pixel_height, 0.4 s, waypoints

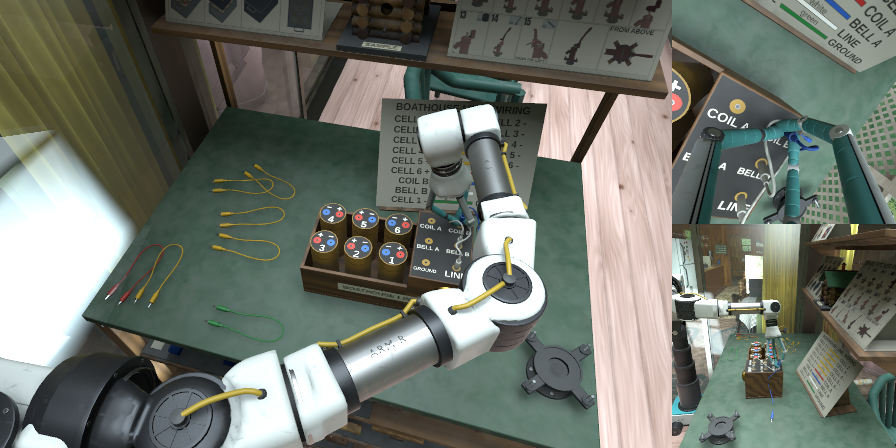R 260 819 644, 31 95 5, 93 -30 -20, 8, tips 0 -6 195, 7 -9 197, 4 13 197. Base. Camera 992, -3 78 62, 100 3 0

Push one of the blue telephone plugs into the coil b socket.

R462216189495501528515t500489505i507518503m479495503 B500500500
